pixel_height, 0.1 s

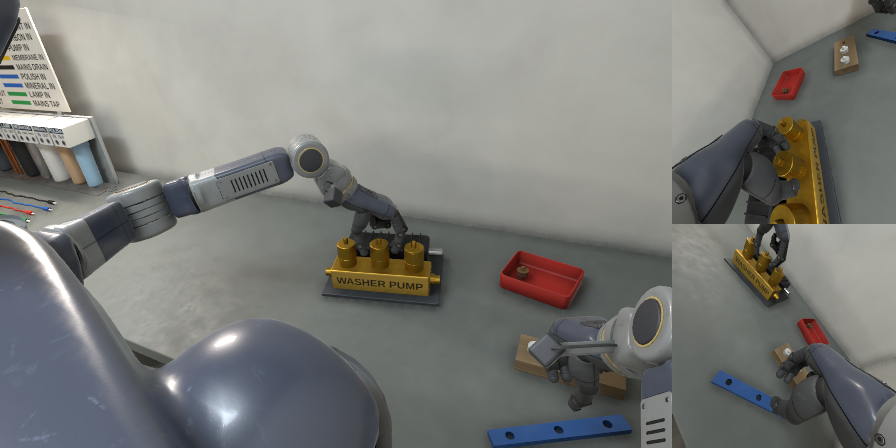R 247 498 373, 0 100 0, 0 0 100, 27, tips 15 26 124, 24 68 126, 6 68 125, -10 40 67, -21 39 60. L 33 488 714, -1 100 0, -99 -1 -14, 43, tips 15 -18 124, 23 -76 126, 7 -76 126, -10 -41 65, -22 -40 58. Base. Camera 594, -6 51 86, 99 11 0

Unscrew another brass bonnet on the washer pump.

R567386096500500500499t500500500i500500500m500500500r500500500l501500500 L378246106501542499497t500497500i500503500m499503500r500501501l501500501 B500500500
